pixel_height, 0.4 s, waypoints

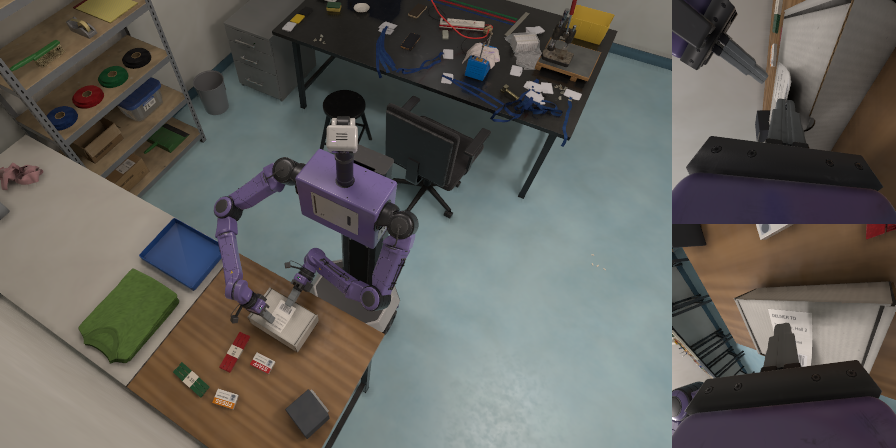R -317 1690 641, 50 83 -24, -71 55 44, 0. L -250 1710 714, -50 31 -81, 16 95 26, 0. Base. Camera 1800, -3 84 54, 100 4 0

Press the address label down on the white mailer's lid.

R275323081500500500503 L288303090500500500499 B500500500
